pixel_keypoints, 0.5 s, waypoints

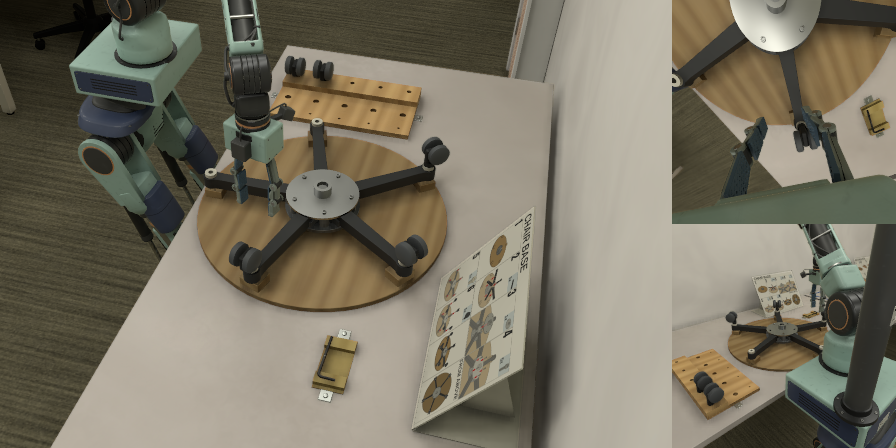R -155 -49 1406, -3 74 67, 86 35 -36, 63. Base. Camera 1116, 1 -71 -70

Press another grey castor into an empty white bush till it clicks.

R442306594428368587461384592 B500500500
